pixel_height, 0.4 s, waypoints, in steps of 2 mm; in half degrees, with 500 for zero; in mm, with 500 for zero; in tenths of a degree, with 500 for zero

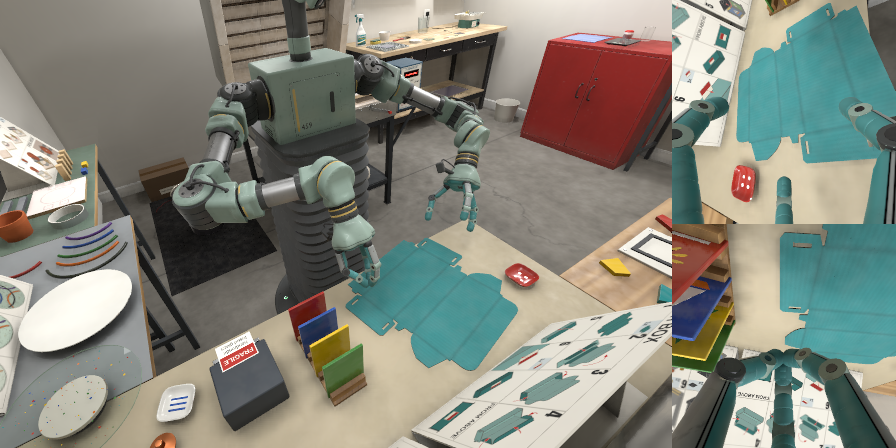R 35 546 477, 29 87 -40, 94 -16 31, 0, tips 0 -8 147, 7 3 147, -7 3 147. L 278 553 679, -30 64 -70, -85 15 50, 120, tips 0 68 147, 59 -34 147, -59 -34 147. Base. Camera 1549, -4 63 78, 100 7 0

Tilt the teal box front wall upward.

R393322461499487499500t500504499i496497497m505496497 L455245475500489499499t500501500i500499500m500499500 B500501500
